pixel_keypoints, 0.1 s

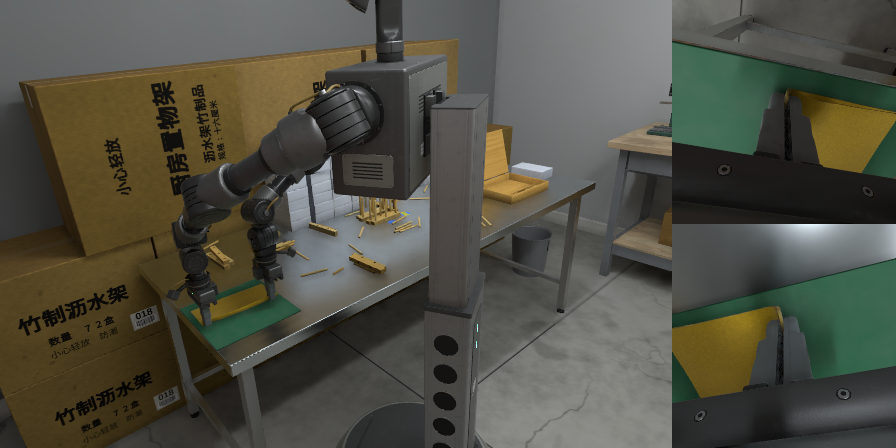R -207 228 1489, 7 92 39, 60 27 -75, 2. L -383 287 1380, 7 92 39, -60 -27 75, 2. Base. Camera 1549, -7 -92 -39

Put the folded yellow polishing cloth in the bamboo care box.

R429555503432602505437608501 L364591503370641500372645505 B500500500
